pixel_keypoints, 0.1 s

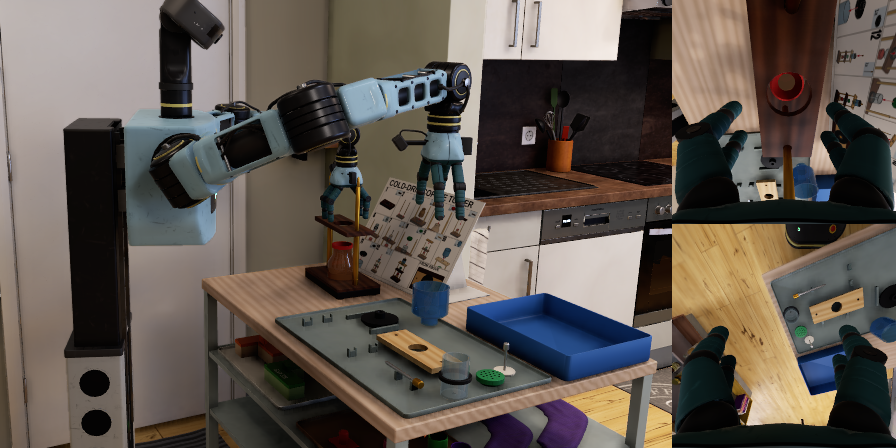R 186 -35 1443, -3 97 23, -16 -23 96, 112, tips 19 -66 131, 19 66 131, -19 66 131, -19 -66 131. L 25 -27 2170, -2 97 24, 91 -8 42, 88, tips 18 52 131, 19 -52 131, -19 -51 131, -19 52 131. Base. Camera 1509, 3 -97 -23

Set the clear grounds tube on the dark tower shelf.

R605371500i500500500m500500500r500500500 L494414490510478489476481491t500500500i500500500m500500500r500500500 B500500500
